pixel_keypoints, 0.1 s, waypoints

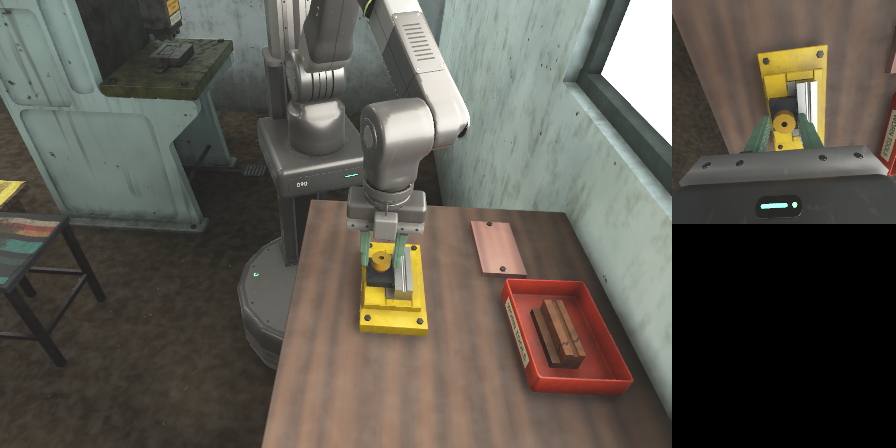R 72 53 706, 0 76 65, 99 7 -8, 40. Camera 568, 0 -76 -65

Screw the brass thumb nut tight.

R550459501526555485560540516
